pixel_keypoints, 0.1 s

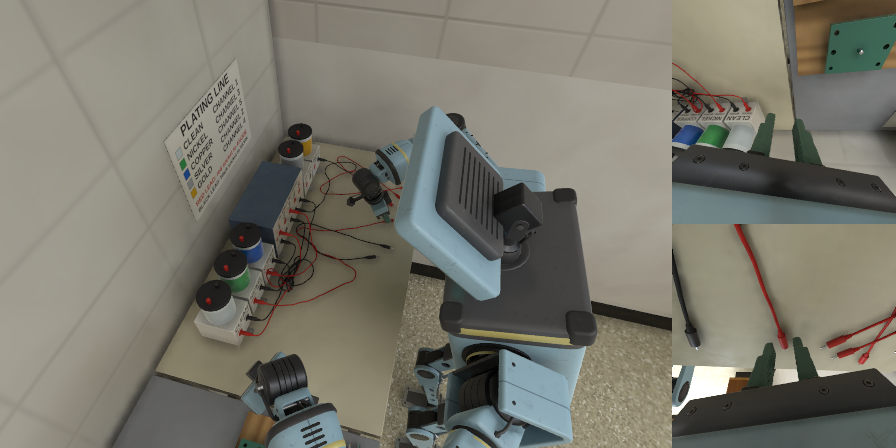R 181 -27 1429, 41 51 75, -22 -75 63, 26. L -167 349 864, -35 39 85, -58 62 -53, 26. Base. Camera 1109, 1 -64 -77

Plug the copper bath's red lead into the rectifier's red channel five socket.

R540464510553498510549484510 L435733500 B500500500
